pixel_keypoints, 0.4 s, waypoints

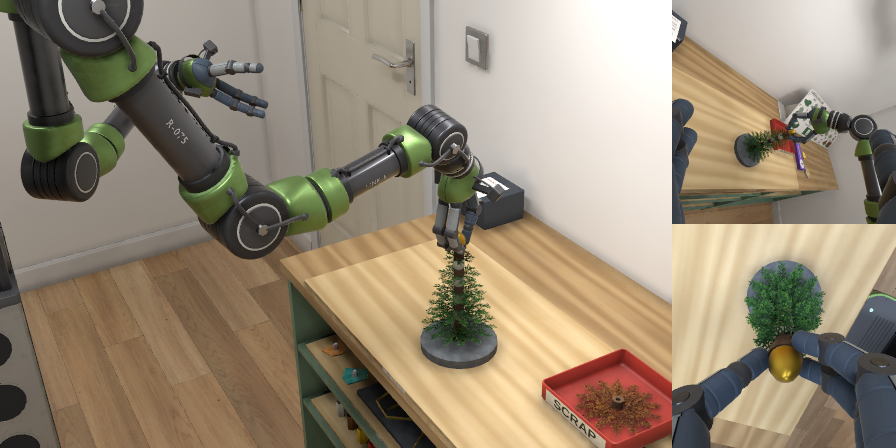R 212 29 1549, 6 88 48, -62 41 -67, 17, tips 0 -19 145, 12 14 146, -12 16 146. L -149 -256 1708, 98 21 -6, 3 -38 -92, 126, tips 0 75 145, 12 -74 147, -12 -74 147. Base. Camera 1005, -6 -88 -48

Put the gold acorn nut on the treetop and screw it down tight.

R621430501622515505620533496t500495500i500503500m500504500 L361278500419267500423326500 B500500500
